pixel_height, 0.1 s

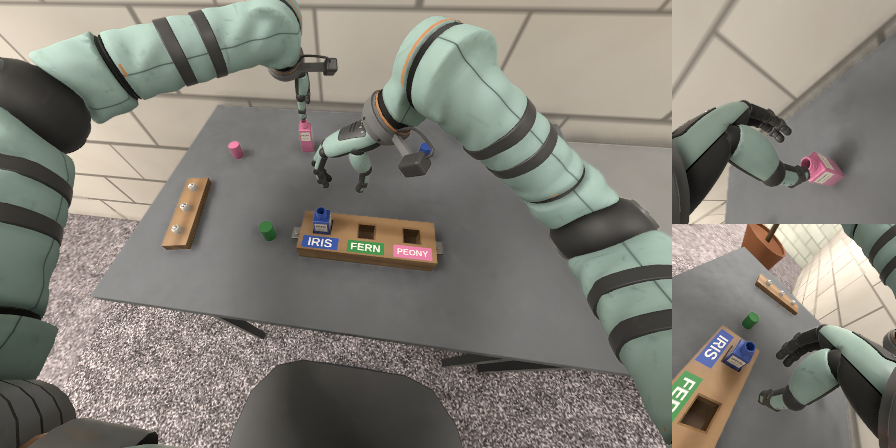R 2 301 269, 0 100 -1, -95 0 32, 42, tips 12 12 105, 20 67 105, 6 67 105. L -80 314 504, 0 100 1, 3 1 -100, 43, tips 13 -11 105, 20 -67 106, 5 -67 105. Base. Head 8 45. Camera 422, -2 84 53, 100 3 0

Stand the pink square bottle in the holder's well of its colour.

R367166120500531500501t500499500i500500500m500500500 L302110104499500500499t500500500i500500500m500499500 B500500500
